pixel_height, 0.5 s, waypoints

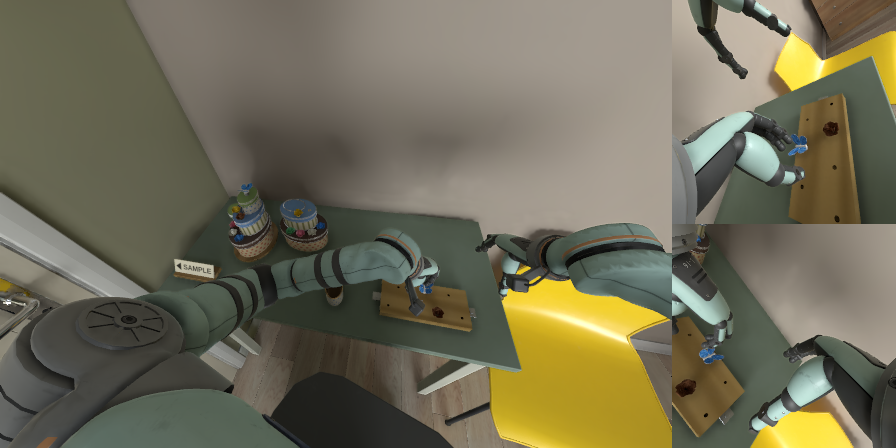R 292 408 239, 0 100 1, 2 -1 100, 81, tips 13 -11 103, 18 88 105, 3 89 106. L 165 489 248, 0 100 0, -87 0 -49, 32, tips 12 -16 105, 20 -61 105, 5 -61 105. Base. Head 27 42. Camera 581, -4 74 68, 100 5 0

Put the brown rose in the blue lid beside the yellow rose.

R491267174t500500500i500501500m500500500 L440304066500523500500t500500500i500501500m500500500 B500500500 E500500
